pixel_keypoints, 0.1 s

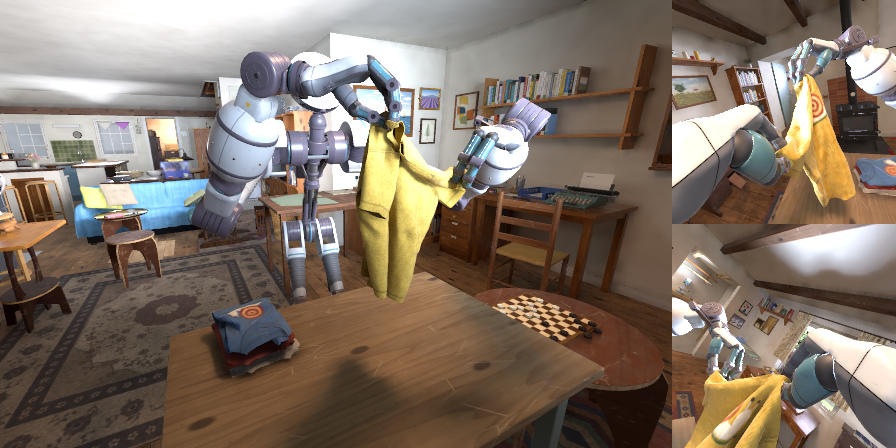R 96 -198 567, 64 77 0, 70 -58 -41, 0, tips 20 53 152, 29 68 155, 6 68 154. L 285 -100 679, -52 85 10, 46 18 87, 0, tips 22 -56 150, 31 -70 155, 6 -68 152. Base. Camera 1308, -2 -96 -27

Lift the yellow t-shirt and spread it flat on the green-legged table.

R510273512545351508553340507t503512496i500489496m500495498 L654350507628423499628418498t504474487i498524490m501507497 B500500500
